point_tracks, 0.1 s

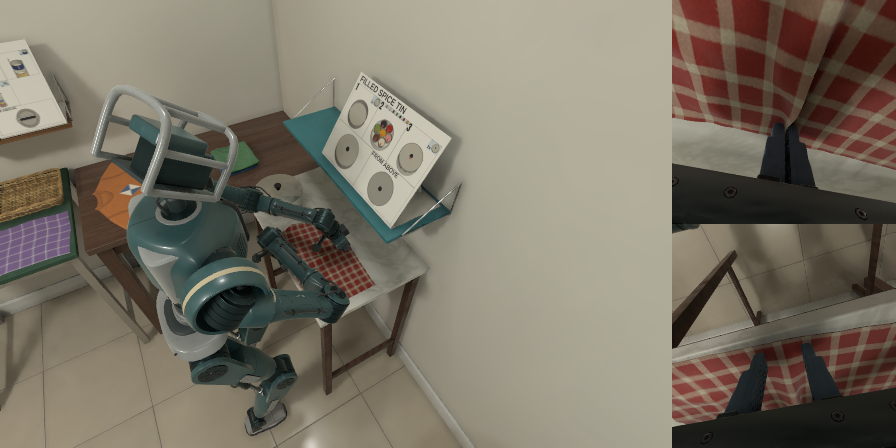R -152 152 1298, 29 51 81, -46 -66 59, 37. L 36 86 1364, 36 47 80, -46 -65 60, 2. Base. Camera 1084, 1 -67 -74
0: (279.3, 250.0, 1.201)
1: (296.2, 270.8, 1.281)
2: (290.0, 259.3, 1.314)
10: (332.8, 231.3, 1.267)
11: (343.0, 243.6, 1.370)
12: (345.8, 247.6, 1.357)
base: (0.000, 0.000, 0.000)

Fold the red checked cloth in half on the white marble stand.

0: (280.2, 250.3, 1.203)
1: (296.9, 271.1, 1.283)
2: (290.7, 259.6, 1.317)
10: (332.7, 232.0, 1.271)
11: (342.8, 244.5, 1.373)
12: (345.3, 248.2, 1.362)
